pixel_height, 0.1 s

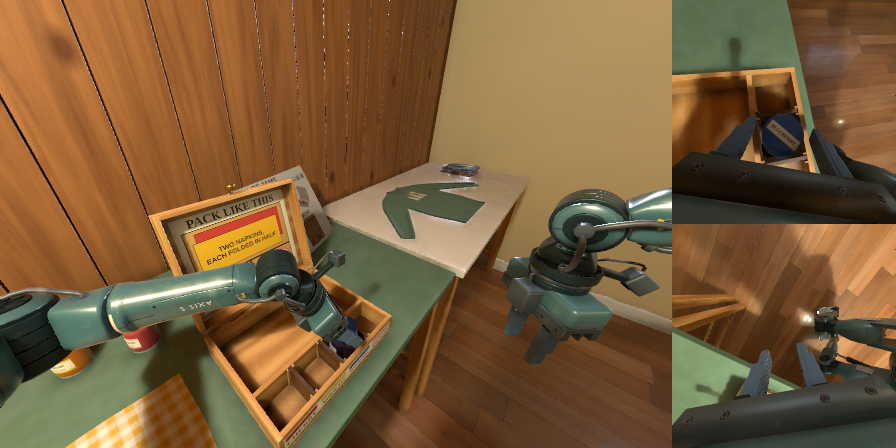R 288 334 248, -1 100 -1, 3 -1 -100, 36. L 18 411 344, 50 82 26, 46 0 -89, 74. Base. Camera 507, 0 47 89, 100 0 0

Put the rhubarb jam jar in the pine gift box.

R522341173 L330315124499498501513
